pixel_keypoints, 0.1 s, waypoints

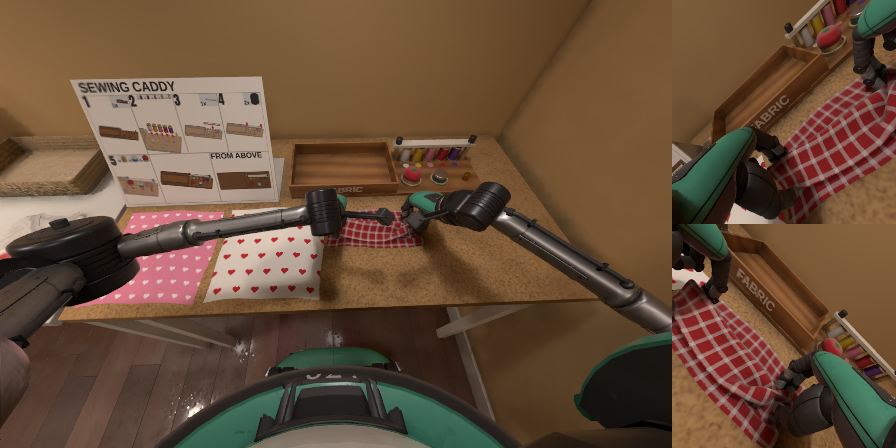R 194 4 575, 0 57 82, -25 -79 55, 12, tips 15 36 123, 23 66 125, 6 61 124, -10 41 59, -21 40 54. L 2 8 570, -1 57 82, -7 82 -57, 25, tips 15 -27 124, 24 -67 126, 7 -67 125, -10 -40 66, -21 -39 60. Base. Camera 1294, 0 -57 -82

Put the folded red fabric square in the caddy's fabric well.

R591450490578508488571490496t500495501i500501500m500504501r500500504l500500503 L500454489499511496500493488t500501500i500500500m500500500r500500500l500500500 B500500500
